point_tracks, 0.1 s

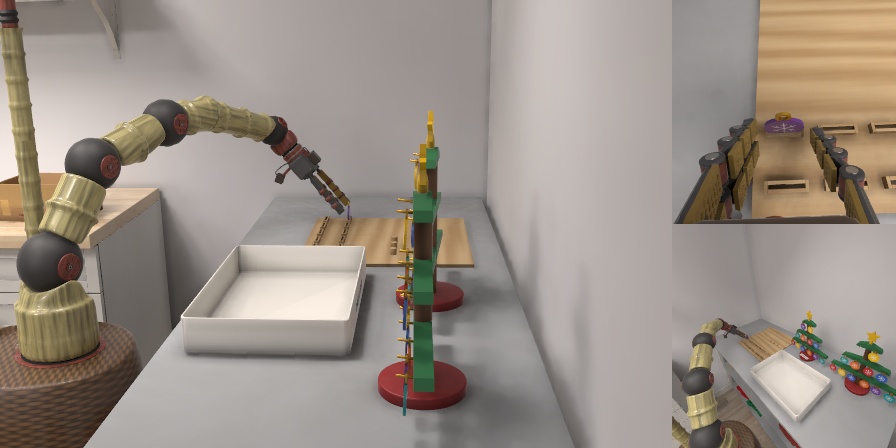R 8 -56 2157, 66 74 13, -10 26 -96, 56. Base. Camera 1410, -3 -96 -26
0: (309.6, 171.8, 2.141)
1: (339.1, 200.3, 2.194)
2: (336.4, 206.7, 2.121)
base: (0.000, 0.000, 0.000)

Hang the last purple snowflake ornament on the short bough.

0: (313.2, 176.8, 2.144)
1: (342.6, 205.0, 2.196)
2: (340.1, 211.6, 2.123)
